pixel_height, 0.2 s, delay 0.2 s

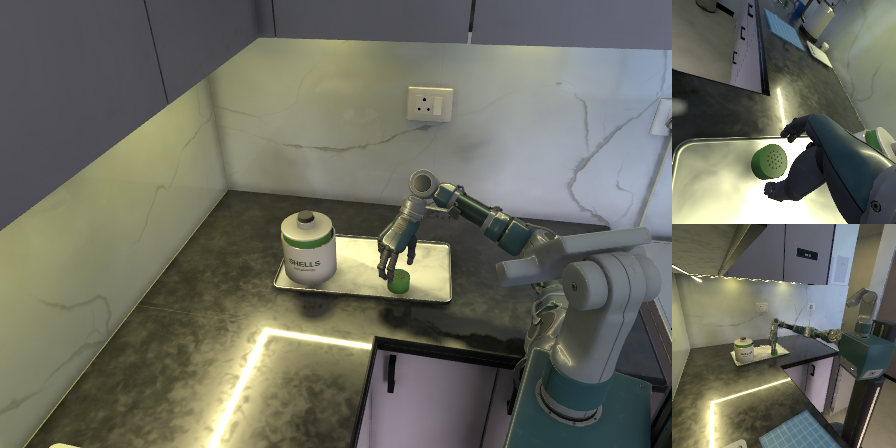R 134 819 989, 0 100 1, -71 1 -71, 72, tips 15 3 124, 24 90 125, 7 90 125, -10 40 66, -22 39 59. Base. Camera 884, -2 56 83, 100 3 0

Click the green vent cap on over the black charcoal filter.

R398272050500500500501t500500500i500500500m500500500r500500500l500500500 B500500500
